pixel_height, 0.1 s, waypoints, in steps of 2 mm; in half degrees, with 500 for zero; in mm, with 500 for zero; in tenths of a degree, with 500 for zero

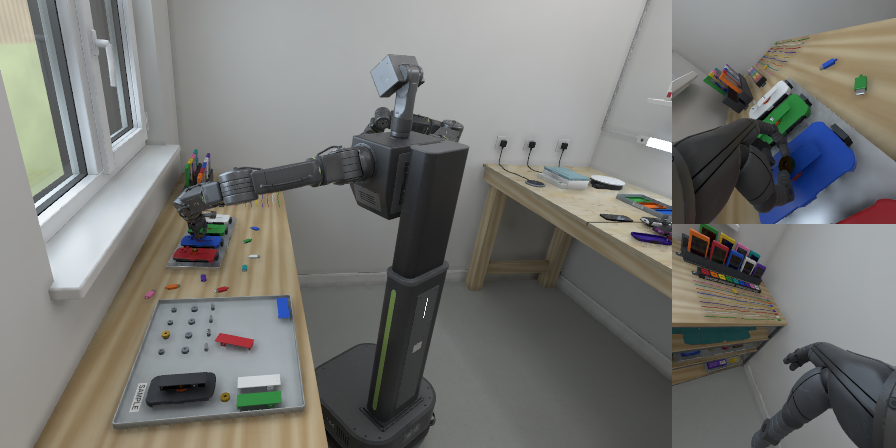R 146 442 1745, 1 100 0, -65 0 76, 81, tips 13 -11 103, 20 90 104, 5 89 105, -8 34 55, -18 33 50. L -439 679 1283, 0 100 -1, 13 -1 -99, 6, tips 9 -26 90, 21 -52 92, 6 -37 60, -8 -35 54, -18 -33 49. Base. Camera 1525, 3 42 91, 100 -8 0

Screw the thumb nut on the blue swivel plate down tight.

R359153542500499500499t500500500m500500500r500500499l500500499 L199236422t494501500i505500500m500500500l500500500 B500500500
